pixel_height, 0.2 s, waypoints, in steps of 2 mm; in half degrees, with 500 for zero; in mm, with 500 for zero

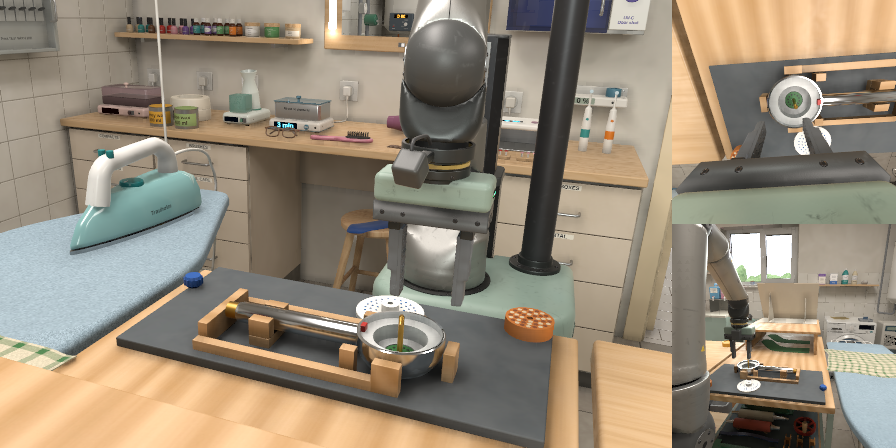R 100 263 566, 0 100 0, -94 0 33, 52. Camera 1240, 1 33 94, 100 -2 0

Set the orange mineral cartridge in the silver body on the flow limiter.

R466278488500500500520
